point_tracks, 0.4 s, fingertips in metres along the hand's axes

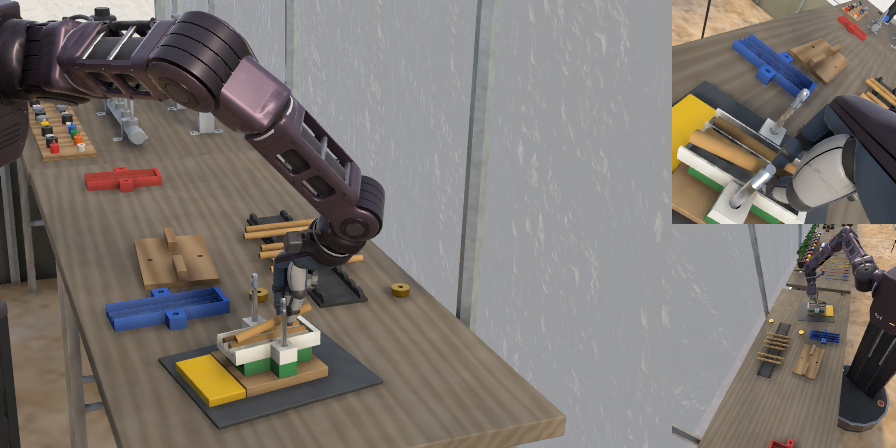R -67 117 1342, -18 95 26, -51 -31 80, 1, tips 13 29 105, 13 49 106, 5 38 53, -8 36 47, -18 35 43. Base. Camera 676, 2 -94 -35
0: (300.2, 225.6, 1.311)
1: (288.0, 315.6, 1.334)
2: (280.3, 309.3, 1.351)
3 thumb: (0.013, 0.029, 0.105)
4 index: (0.013, 0.049, 0.106)
5 middle: (0.005, 0.038, 0.053)
6 ring: (-0.008, 0.036, 0.047)
7 little: (-0.018, 0.035, 0.043)
base: (0.000, 0.000, 0.000)

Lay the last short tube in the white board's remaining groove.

0: (299.8, 230.8, 1.315)
1: (287.4, 320.2, 1.337)
2: (280.2, 314.3, 1.353)
3 thumb: (0.014, 0.041, 0.101)
4 index: (0.015, 0.036, 0.101)
6 ring: (-0.009, 0.036, 0.047)
7 little: (-0.018, 0.035, 0.042)
